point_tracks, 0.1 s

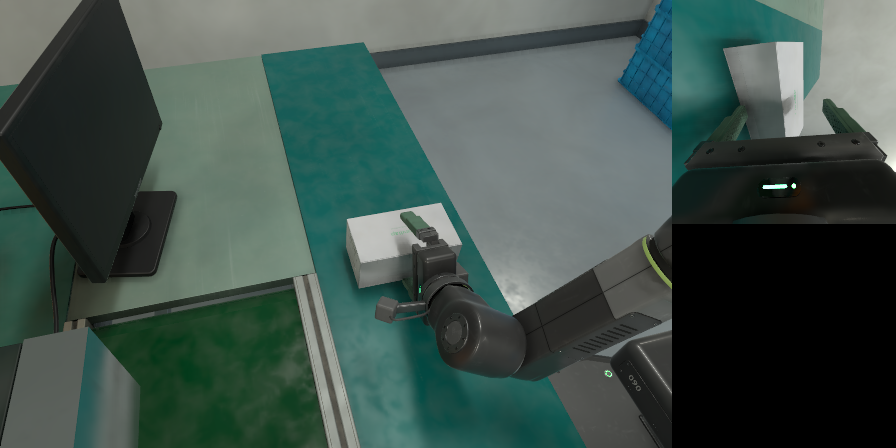R 118 44 731, -21 -41 89, -9 -90 -43, 110. Camera 1411, 0 -65 -76
0: (439.8, 290.9, 0.624)
1: (409.6, 284.7, 0.759)
2: (407.6, 213.9, 0.703)

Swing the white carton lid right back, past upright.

0: (440.5, 295.0, 0.627)
1: (409.8, 284.5, 0.762)
2: (408.9, 215.6, 0.701)
